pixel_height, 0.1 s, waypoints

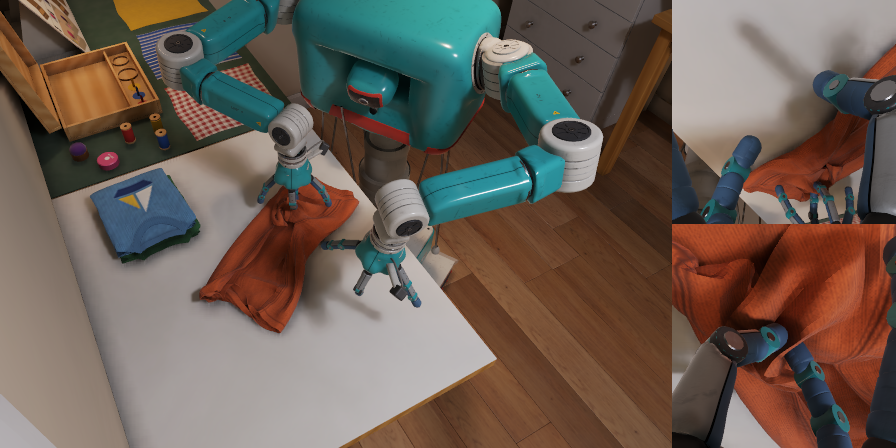R -88 940 869, -2 100 0, -4 0 -100, 2, tips 0 -6 123, 75 0 122, 0 9 125, -75 0 122. L 63 851 600, -18 98 10, -51 0 -86, 50, tips 0 32 124, 96 0 108, 0 -31 123, -96 0 108. Base. Camera 982, 0 76 65, 100 0 0

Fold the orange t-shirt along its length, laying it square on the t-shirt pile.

R299196066500500500498t500508496i501500500m500485492r499500500 L368276131t500500499i500500500m500501499r499500500 B500500500
